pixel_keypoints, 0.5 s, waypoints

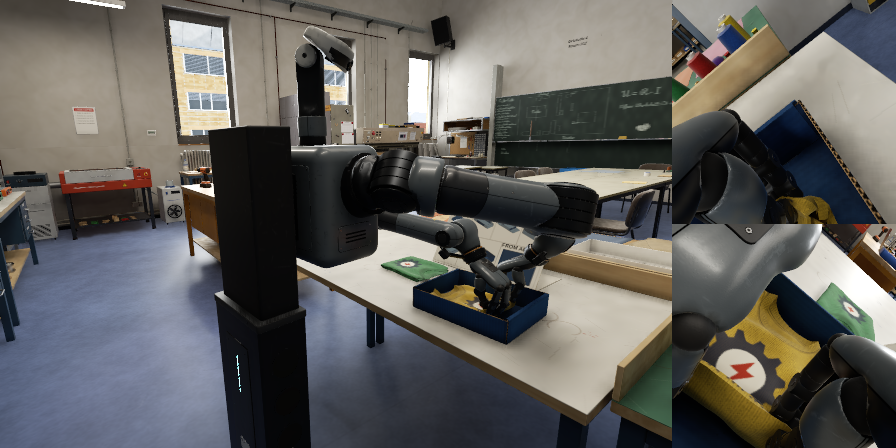R 493 208 1049, 1 97 22, -65 -16 74, 3, tips 14 30 123, 24 48 124, 6 50 126, -13 49 121. L 409 231 967, 3 97 23, -65 -16 74, 0, tips 13 -37 123, 24 -48 124, 6 -53 126, -13 -48 121. Base. Camera 1292, -2 -98 -22

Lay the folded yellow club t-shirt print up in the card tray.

R678552492676611496671610489t508539481i498477487m500485491r501499500 L659568492656631485663634486t510463480i498523487m500515492r500501500 B500500500
